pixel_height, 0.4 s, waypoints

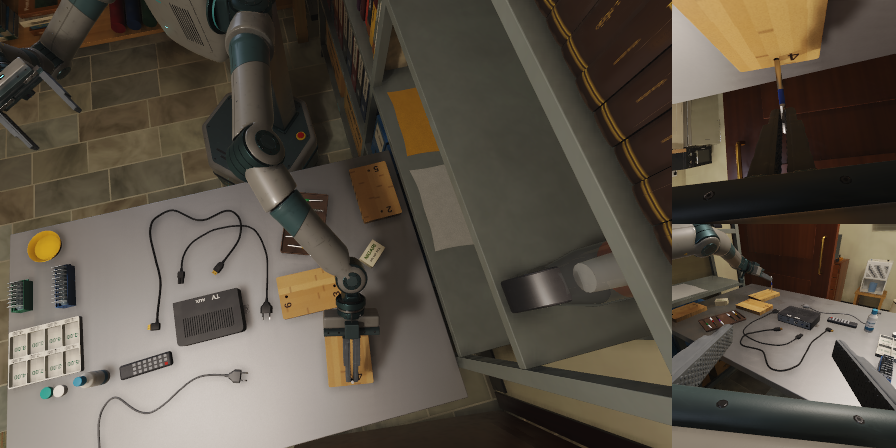R -705 784 495, 70 23 -68, -71 13 -69, 128. L 38 946 -96, 2 50 -87, 100 0 3, 7. Base. Camera 1053, 0 96 29, 100 0 0

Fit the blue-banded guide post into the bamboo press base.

R052125269 L350374100500500500493 B500500500
